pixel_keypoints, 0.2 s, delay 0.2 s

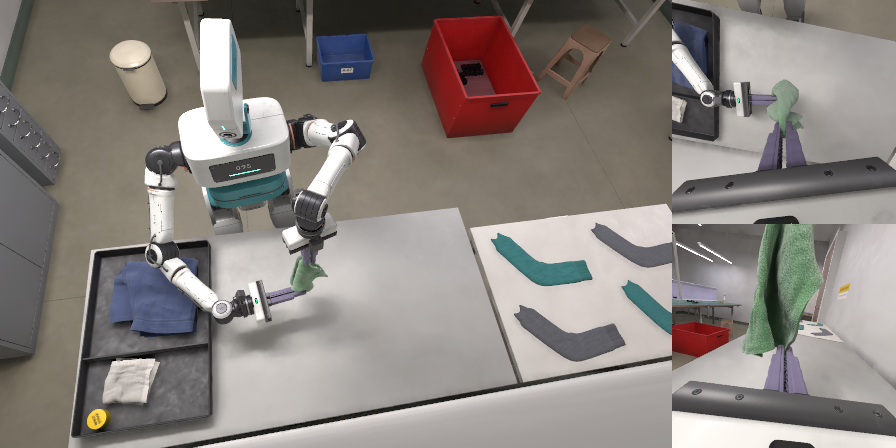R -112 220 1322, 94 -23 25, 31 86 -41, 3. L -74 98 1104, -7 53 84, 88 -37 31, 7. Base. Camera 1429, 7 -45 -89

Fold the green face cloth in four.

R423609476458595485459599488 L480516514484549510472555507
